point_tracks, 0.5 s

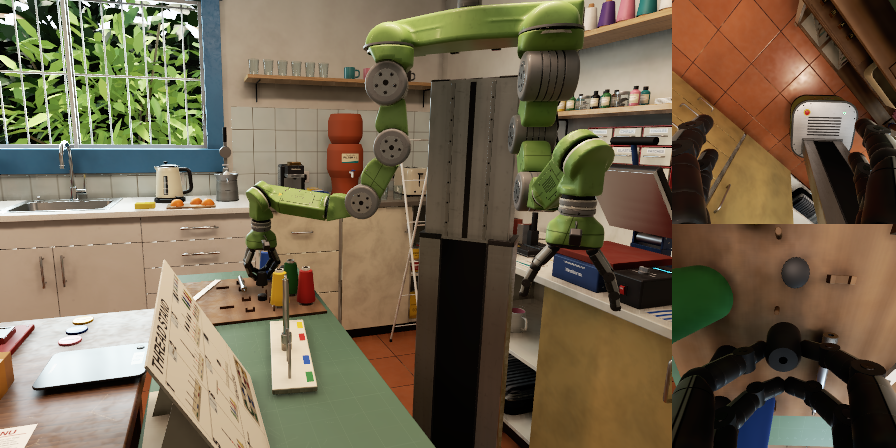R -239 157 1425, -6 95 31, -93 6 -37, 25, tips 19 -21 146, 18 21 146, -18 6 141, -18 -6 142. L 431 129 833, 0 98 18, -88 -9 47, 126, tips 18 74 147, 18 -74 147, -18 -74 147, -18 74 147. Base. Camera 484, 1 -98 -18
0: (260.1, 236.9, 1.388)
1: (266.7, 271.7, 1.434)
2: (252.6, 273.2, 1.417)
3: (0.019, -0.021, 0.146)
4: (0.018, 0.021, 0.146)
5: (-0.018, 0.006, 0.141)
6: (-0.018, -0.006, 0.142)
10: (573.9, 229.2, 0.811)
11: (524.9, 286.5, 0.868)
12: (613.4, 299.5, 0.799)
13: (0.018, 0.074, 0.147)
14: (0.018, -0.074, 0.147)
15: (-0.018, -0.074, 0.147)
16: (-0.018, 0.074, 0.147)
base: (0.000, 0.000, 0.000)

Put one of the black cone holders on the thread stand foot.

0: (246.8, 237.2, 1.250)
1: (247.5, 276.0, 1.293)
2: (239.9, 278.7, 1.267)
3: (0.019, -0.009, 0.142)
4: (0.018, 0.004, 0.140)
5: (-0.018, 0.005, 0.141)
6: (-0.018, -0.005, 0.141)
10: (574.4, 229.5, 0.811)
11: (525.2, 286.7, 0.867)
12: (613.8, 299.9, 0.798)
